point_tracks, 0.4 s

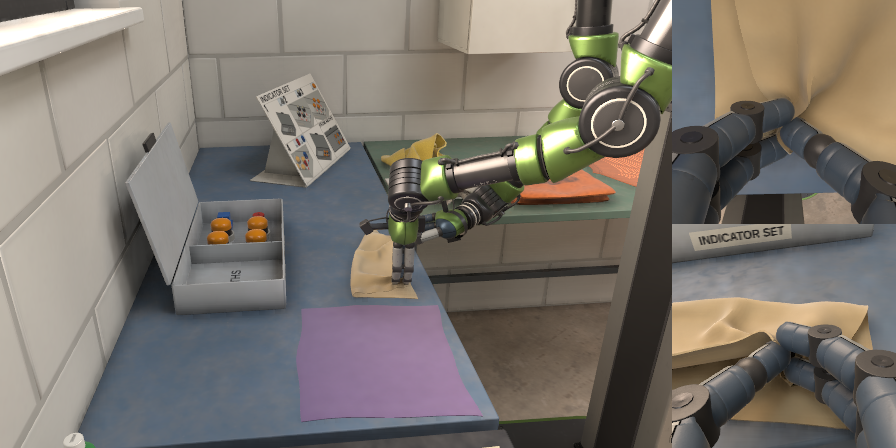R 150 26 1317, -96 24 12, 1 -41 91, 0, tips 0 -5 146, 12 5 147, -12 7 147. L 132 106 1154, 1 91 41, 2 -41 91, 0, tips 0 7 146, 12 -3 147, -12 -3 147. Base. Camera 594, -1 -91 -41
0: (450.7, 221.8, 1.303)
1: (400.1, 236.2, 1.308)
2: (399.3, 232.5, 1.326)
3: (0.000, -0.005, 0.146)
4: (0.012, 0.005, 0.147)
5: (-0.012, 0.007, 0.147)
10: (402.2, 221.5, 1.105)
11: (399.2, 272.9, 1.163)
12: (400.1, 277.7, 1.145)
13: (0.000, 0.007, 0.146)
14: (0.012, -0.003, 0.147)
15: (-0.012, -0.003, 0.147)
base: (0.000, 0.000, 0.000)

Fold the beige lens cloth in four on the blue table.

0: (450.7, 221.8, 1.303)
1: (401.0, 240.2, 1.289)
2: (398.5, 228.7, 1.346)
3: (0.000, -0.031, 0.145)
4: (0.012, 0.030, 0.147)
5: (-0.012, 0.029, 0.147)
10: (402.2, 221.5, 1.105)
11: (399.2, 272.9, 1.163)
12: (400.1, 277.8, 1.145)
13: (0.000, -0.021, 0.129)
14: (0.012, 0.019, 0.135)
15: (-0.012, 0.019, 0.135)
